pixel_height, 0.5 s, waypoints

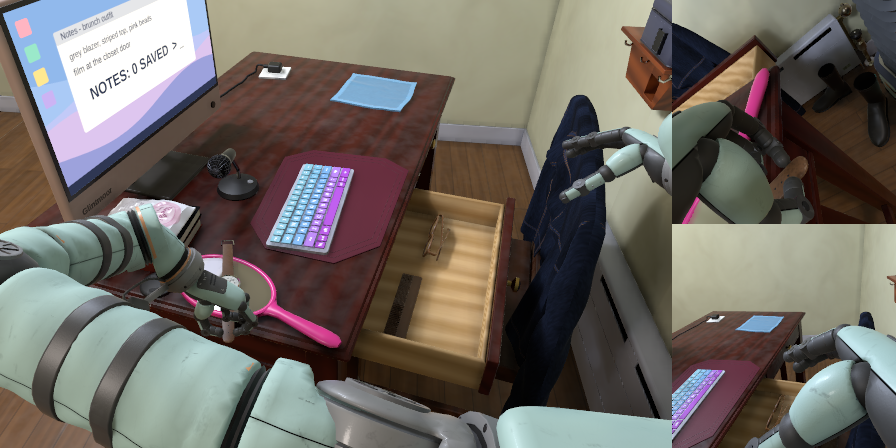R 280 326 523, -73 59 33, 35 -9 93, 81, tips 13 -10 103, 18 89 104, 3 90 105. L -153 602 502, 0 100 -6, -100 -1 -10, 6, tips 15 -25 90, 15 -50 92, 5 -37 54. Camera 718, 0 62 79, 100 -1 0

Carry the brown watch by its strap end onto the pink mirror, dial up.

R570169392500500500500 L229335114500500500494t500497499i501505498m500500500
